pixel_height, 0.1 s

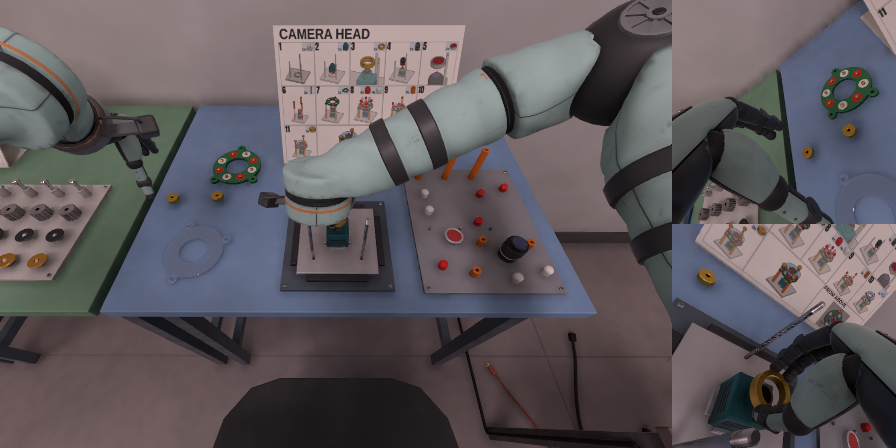R 2 416 315, 0 100 1, 35 -1 94, 31, tips 13 16 104, 21 60 105, 5 60 105. L -285 303 315, 0 100 0, 34 0 -94, 81, tips 13 10 103, 18 -89 104, 3 -90 105. Base. Head 0 48. Camera 509, 0 82 58, 100 0 0

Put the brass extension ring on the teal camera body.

R336214090500500500485t501510498i499497500m500495498 L148168206 B500500500 E500500
